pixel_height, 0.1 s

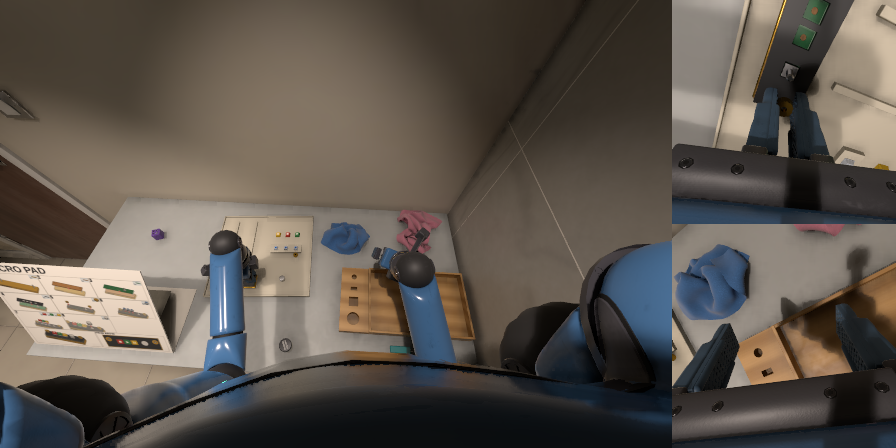R 163 678 310, 2 87 50, 92 18 -34, 94. L -281 799 305, 0 100 0, -20 0 98, 15. Base. Camera 840, 0 84 54, 100 0 0

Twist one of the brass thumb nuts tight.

R391259162 L250275042500507500495 B500500500
